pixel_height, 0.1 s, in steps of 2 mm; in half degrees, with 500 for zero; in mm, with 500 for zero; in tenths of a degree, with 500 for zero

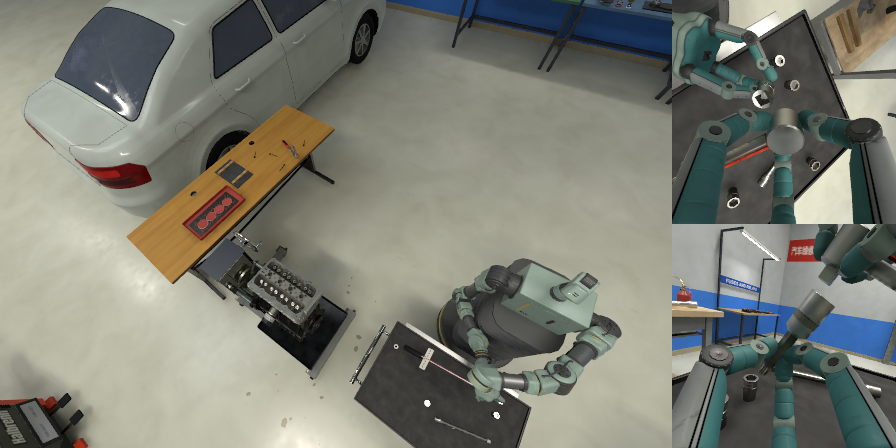R 585 1567 -39, -9 -28 -96, -94 34 -1, 3, tips 0 -15 146, 2 5 144, -8 4 143. L 541 1471 -46, 39 88 -27, 72 -48 -50, 23, tips 0 23 145, 17 -11 146, -13 -9 145. Base. Camera 2515, -7 87 49, 100 9 0

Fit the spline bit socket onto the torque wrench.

R490393475499499501532t500531478i469478465m531482470 L489394522500500500498t500470482i463525467m533522470 B500500500
